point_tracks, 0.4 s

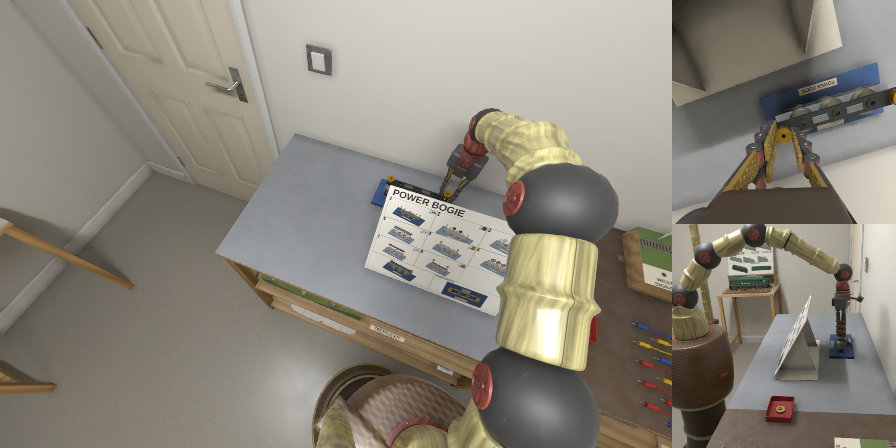R 372 -104 930, 0 49 87, -78 -55 30, 23. Base. Camera 885, 0 -49 -87
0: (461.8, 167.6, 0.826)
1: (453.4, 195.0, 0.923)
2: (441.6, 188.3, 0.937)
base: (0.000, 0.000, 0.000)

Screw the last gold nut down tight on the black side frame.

0: (460.8, 169.5, 0.832)
1: (451.4, 195.9, 0.931)
2: (441.9, 190.5, 0.942)
